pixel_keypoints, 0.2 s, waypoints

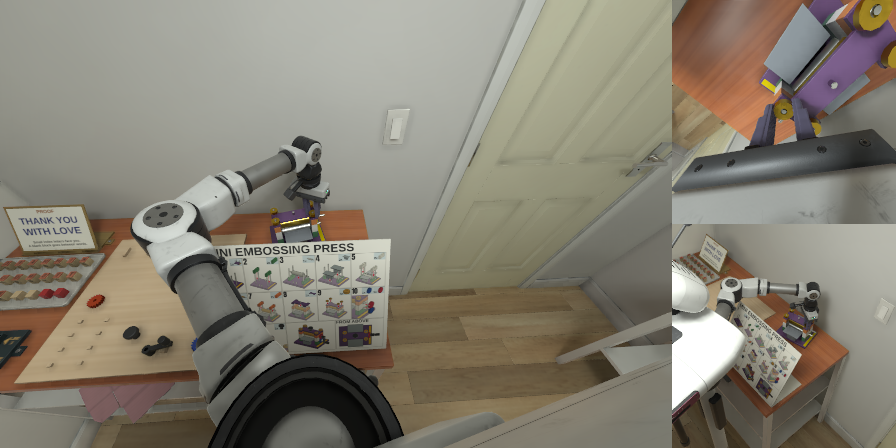R -78 -40 766, 0 69 73, -93 -27 25, 24. Base. Head -15 46. Camera 654, 0 -70 -72

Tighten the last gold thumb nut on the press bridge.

R474437501484484498468478502 B500500500 E501500
